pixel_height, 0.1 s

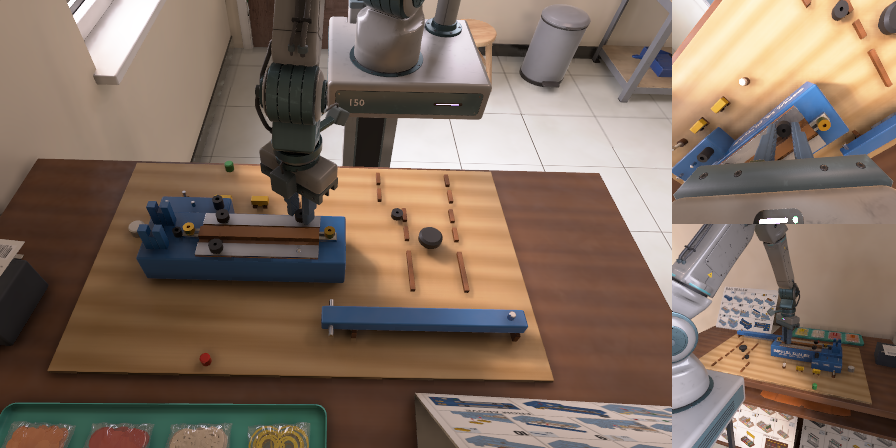R -44 545 469, 0 100 0, 81 0 -59, 21. Base. Camera 646, 2 77 63, 100 -3 0

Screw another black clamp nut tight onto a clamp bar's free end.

R300212099500500500490 B500500500
